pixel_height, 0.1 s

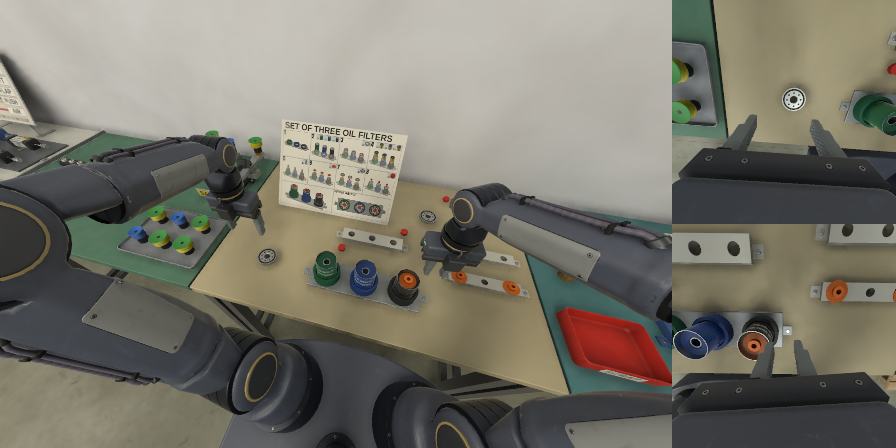R 241 490 262, -1 100 0, 99 1 -16, 28. L -241 470 381, 0 100 0, 97 0 -25, 77. Base. Camera 621, 0 77 64, 100 0 0

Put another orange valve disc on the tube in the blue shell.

R454270125500500499506 L246226151500500500500 B500500500
